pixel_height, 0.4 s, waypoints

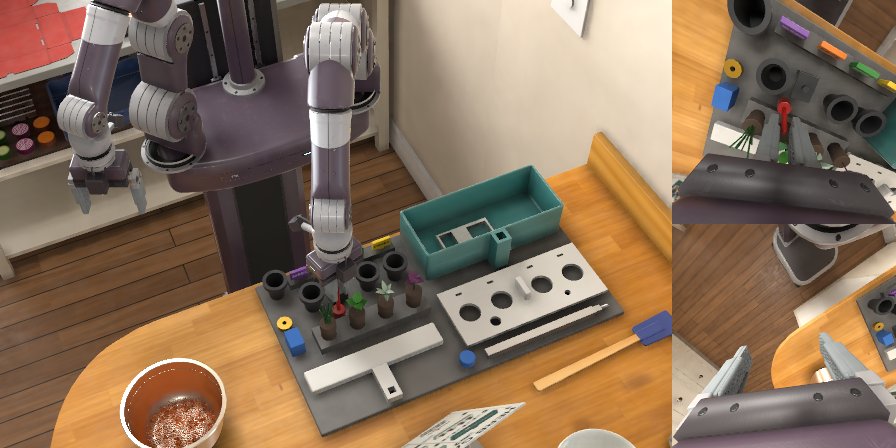R -470 1258 1098, 0 100 0, 100 0 -4, 94. L -65 1412 1002, 0 100 0, 79 0 61, 17. Base. Camera 1519, -4 77 64, 100 5 0

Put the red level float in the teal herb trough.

R113203261 L336288106500500500483 B500500500
